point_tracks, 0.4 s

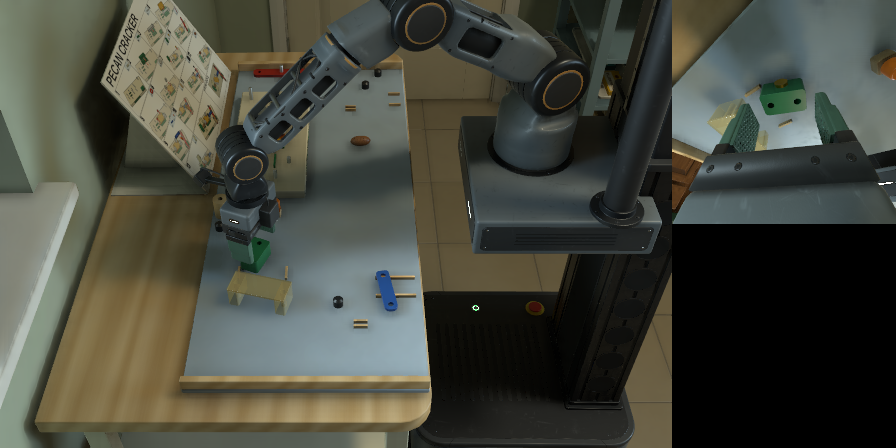R -142 26 1352, 2 71 70, 40 -65 65, 70. Base. Camera 1025, -2 -72 -70
0: (245.3, 186.3, 1.268)
1: (240.0, 255.9, 1.323)
2: (264.7, 221.4, 1.381)
base: (0.000, 0.000, 0.000)

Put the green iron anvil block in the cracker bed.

0: (245.5, 190.7, 1.276)
1: (240.1, 259.8, 1.331)
2: (264.7, 225.4, 1.389)
